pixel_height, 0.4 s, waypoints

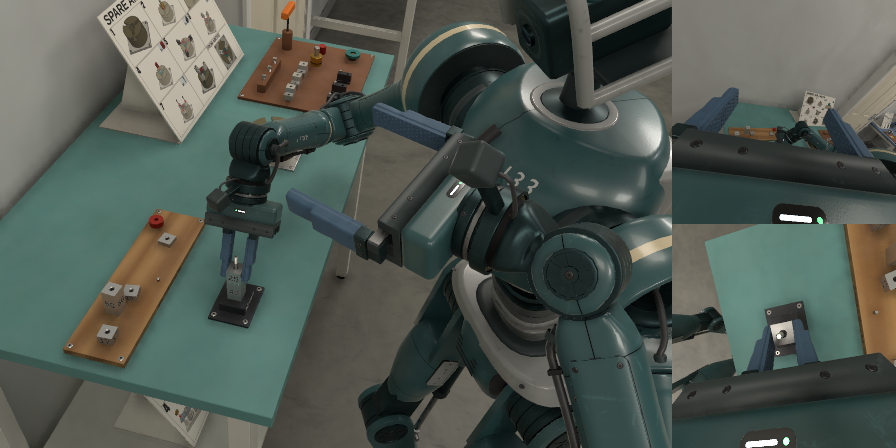R -95 770 708, -10 89 -44, -98 1 22, 24. L 37 330 440, -78 7 62, 59 -23 77, 110. Base. Camera 852, 6 68 73, 100 -9 0

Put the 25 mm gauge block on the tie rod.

R235271079500500501516 L345158522
